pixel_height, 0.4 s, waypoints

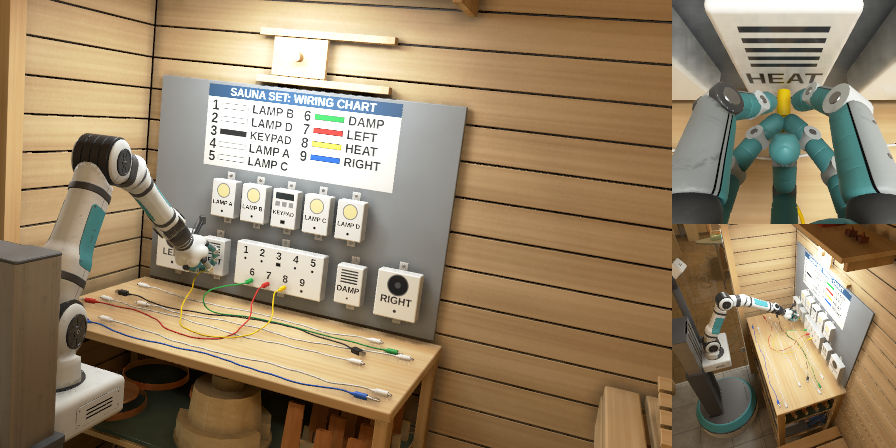R -334 510 1934, 29 63 72, 36 63 -69, 18, tips 0 -24 147, 24 -8 147, 4 4 145, 13 -17 93, -6 -4 145. Base. Camera 609, 2 17 98, 99 -11 0

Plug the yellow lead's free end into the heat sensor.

R204267099499500500505t500499501i500500500m503505501r500500500l493498501 B500500501
